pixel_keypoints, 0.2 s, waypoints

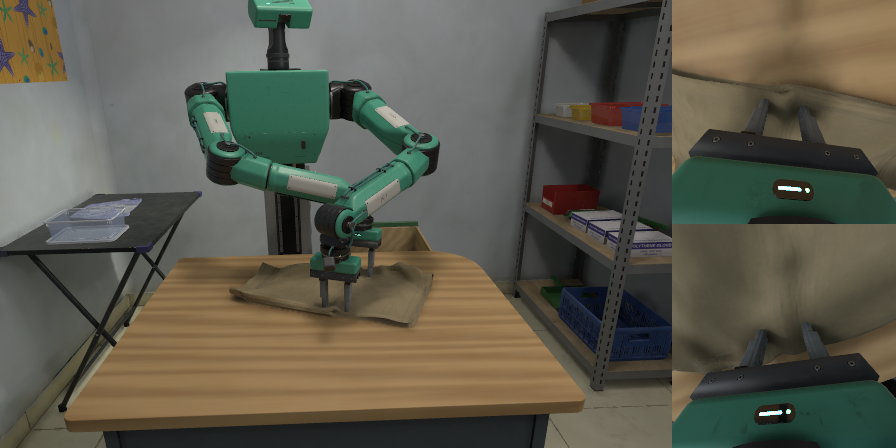R 63 129 1269, -3 98 19, -95 -8 30, 52. L 1 191 1091, 1 95 32, -95 -9 31, 44. Base. Camera 1347, -2 -95 -32

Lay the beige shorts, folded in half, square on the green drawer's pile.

R523507500532571502510568500 L499549500488616499510621501 B500500500
